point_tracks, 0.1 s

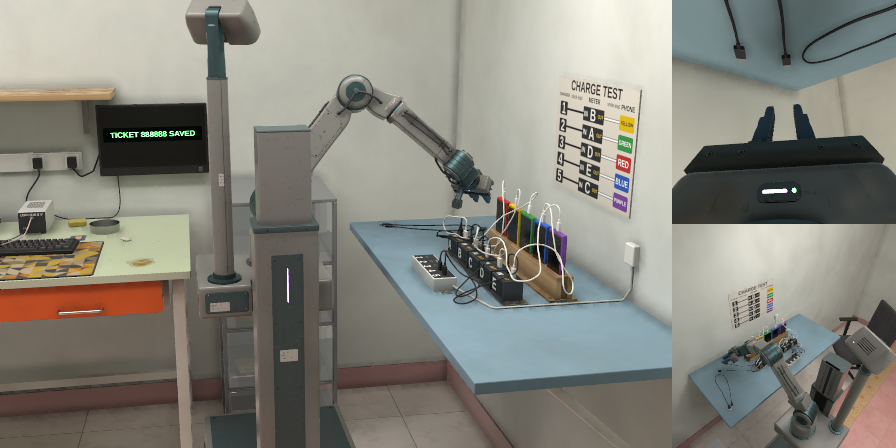R 440 -78 2499, 44 39 81, -85 -12 52, 27. Base. Camera 670, 0 -97 -25
0: (468.7, 179.9, 2.402)
1: (488.1, 198.1, 2.487)
2: (473.6, 196.4, 2.511)
base: (0.000, 0.000, 0.000)

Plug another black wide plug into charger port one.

0: (466.6, 196.8, 2.426)
1: (486.0, 213.9, 2.511)
2: (471.7, 212.0, 2.535)
